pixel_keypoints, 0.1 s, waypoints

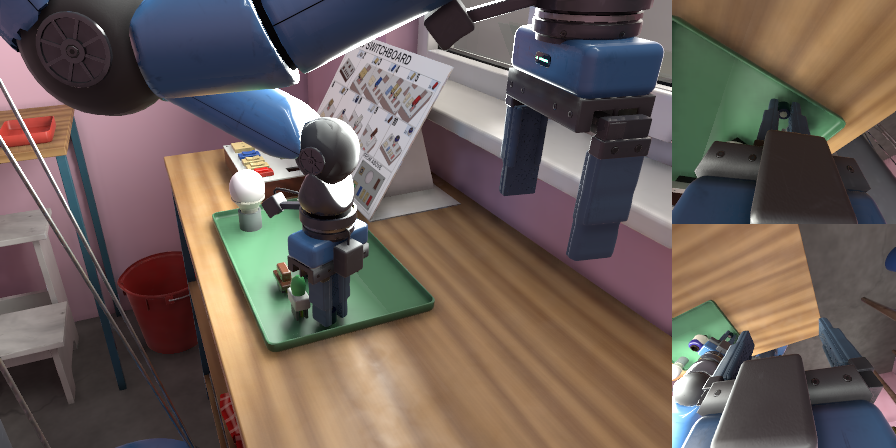R 160 -13 401, 2 89 46, 17 46 -87, 94. L -8 114 719, 1 88 47, -73 33 -60, 18. Base. Camera 457, -2 -89 -46

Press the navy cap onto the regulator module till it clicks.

R744221500 L491468475486596485498587470 B500500500
